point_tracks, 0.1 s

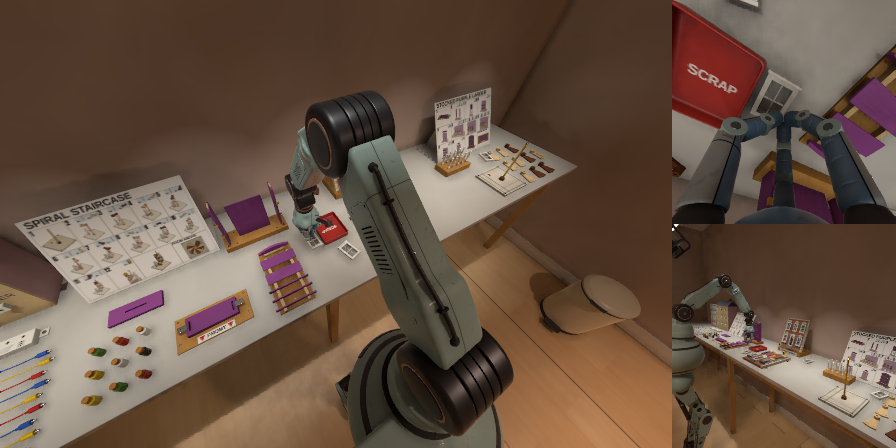R -104 40 845, -1 63 78, -84 42 -35, 2, tips 0 -10 146, 7 4 146, -7 4 146. Base. Camera 745, 0 -63 -78
0: (304.3, 212.5, 0.752)
1: (310.0, 232.5, 0.849)
2: (304.8, 235.0, 0.842)
3: (0.000, -0.010, 0.146)
4: (0.007, 0.004, 0.146)
5: (-0.007, 0.004, 0.146)
base: (0.000, 0.000, 0.000)

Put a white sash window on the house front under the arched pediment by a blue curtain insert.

0: (304.8, 215.5, 0.765)
1: (310.4, 234.7, 0.862)
2: (305.2, 237.3, 0.855)
3: (0.000, -0.009, 0.146)
4: (0.008, 0.004, 0.146)
5: (-0.008, 0.005, 0.146)
